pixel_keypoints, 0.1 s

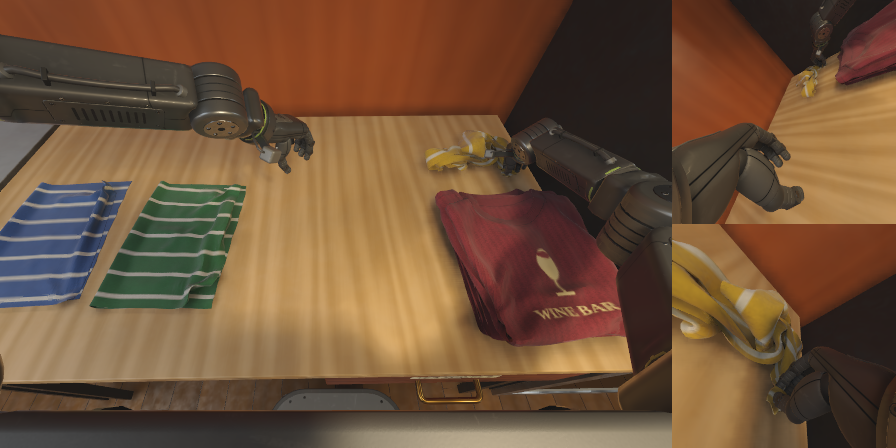R 463 -143 759, 21 59 78, 33 -80 51, 0, tips 14 37 101, 18 49 104, 4 48 104, -11 47 103, -23 48 92. L -76 -120 536, 0 50 87, -65 66 -38, 34, tips 13 -16 105, 18 -62 105, 3 -62 105, -11 -63 102, -23 -64 92. Base. Head 0 54. Camera 1329, 0 -58 -81

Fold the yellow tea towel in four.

R681366504669425503668417503t499497502i500499500m500500501r500502500l500502500 L450324502449418499470392503t500499500i500500500m500500500r500500500l500499500 B500500500 E500500
